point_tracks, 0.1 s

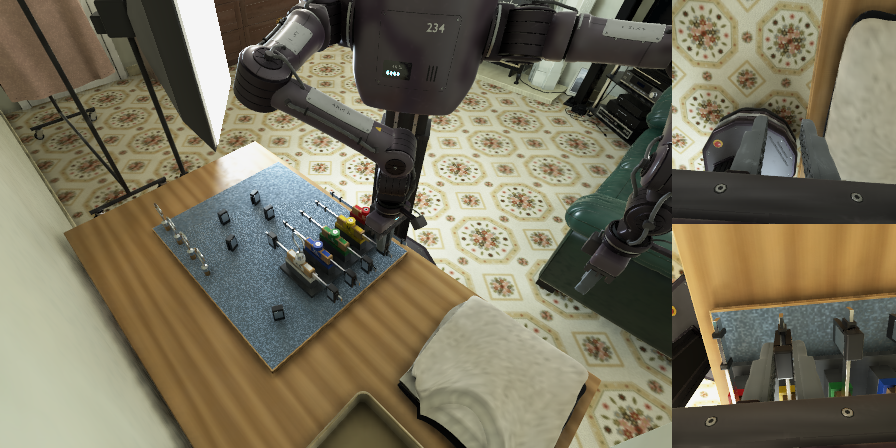R 122 50 903, 0 70 72, -71 50 -49, 14. L 519 120 736, -1 69 73, -72 50 -48, 28. Base. Camera 1542, 0 -69 -73
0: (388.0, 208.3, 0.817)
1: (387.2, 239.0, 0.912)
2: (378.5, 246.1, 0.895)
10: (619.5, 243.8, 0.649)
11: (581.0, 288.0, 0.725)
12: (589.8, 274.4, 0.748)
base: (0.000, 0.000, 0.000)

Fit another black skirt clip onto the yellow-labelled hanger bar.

0: (387.8, 212.7, 0.826)
1: (385.1, 243.9, 0.918)
2: (380.1, 248.1, 0.908)
10: (619.4, 243.9, 0.649)
11: (581.0, 288.1, 0.725)
12: (589.8, 274.5, 0.748)
